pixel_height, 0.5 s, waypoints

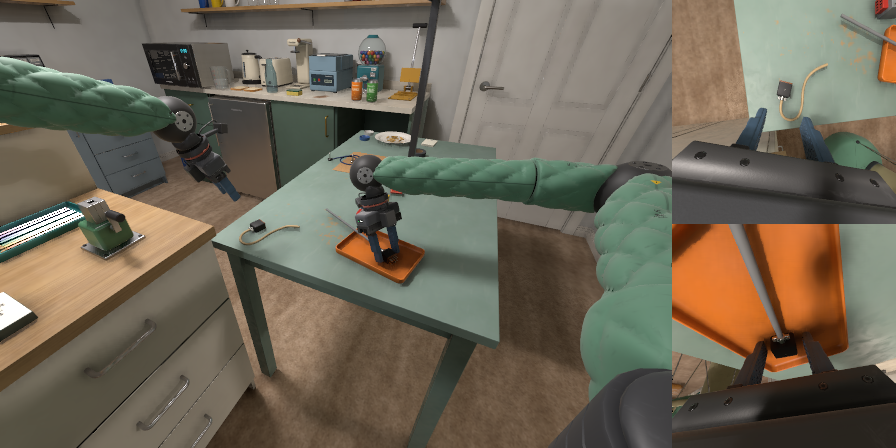R 132 462 544, 26 90 -35, 80 0 60, 50. L -276 335 634, 26 93 27, 72 0 -69, 48. Camera 484, 0 57 82, 100 0 0

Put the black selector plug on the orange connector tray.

R383234068 L228191149500500500500
